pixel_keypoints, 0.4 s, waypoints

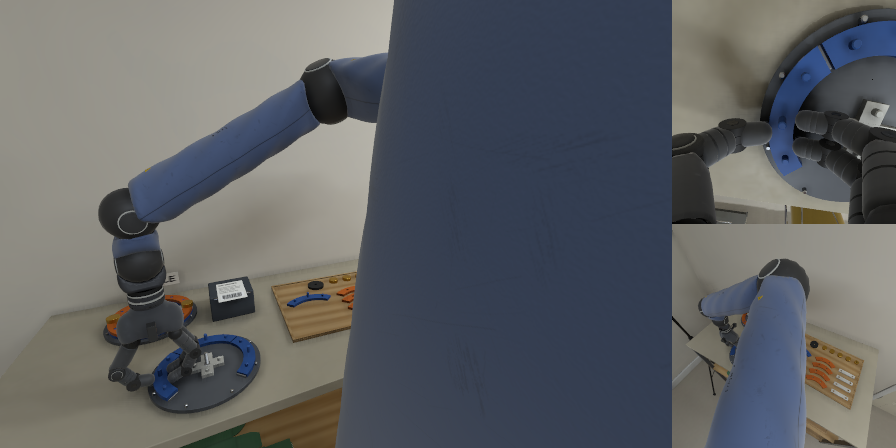R -361 322 625, 1 97 26, 84 -15 52, 21, tips 0 -23 158, 15 20 160, -15 20 161. Base. Camera 491, -1 -97 -26

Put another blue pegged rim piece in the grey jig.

R318656503317737504337727499t500499500i500500500m500500500 B500501500
